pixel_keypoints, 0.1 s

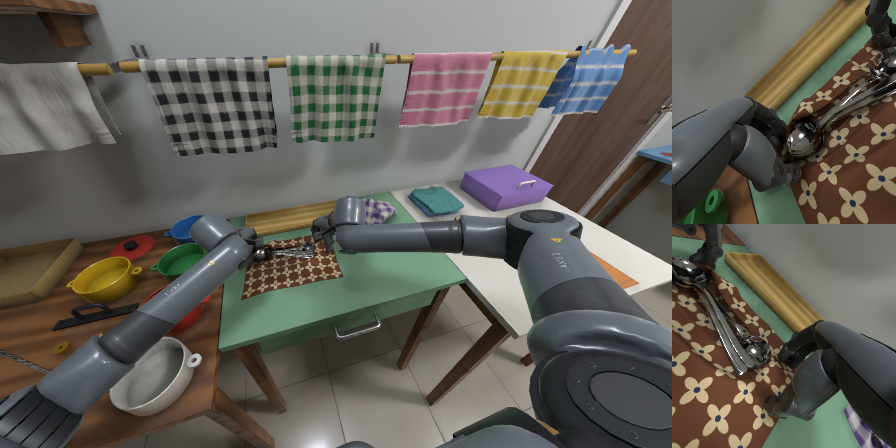R -41 63 739, -4 75 66, -50 -58 64, 51, tips 17 13 123, 27 81 125, 6 81 125, -13 40 67. L -258 97 700, 0 75 66, 10 65 -75, 35, tips 17 -24 123, 26 -76 125, 6 -75 124, -13 -41 66. Base. Head -17 40. Camera 1320, 0 -77 -64

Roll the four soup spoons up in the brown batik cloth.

R487488504493542499482519507t500495500i500502500m500503500r500500500 L405506503414561496417538506t500506500i500501500m500499500r500500501 B500500500
